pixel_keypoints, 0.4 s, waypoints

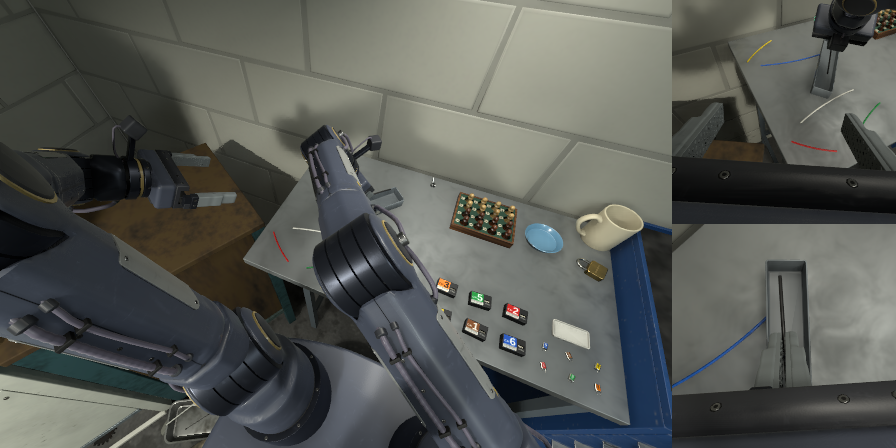R 80 -80 756, 47 30 83, 45 72 -52, 2. L -238 -89 579, 66 -11 74, 60 66 -45, 110. Camera 644, 0 -58 -81

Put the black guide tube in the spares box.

R509423504528453499530459504 L311430500394462500366404500
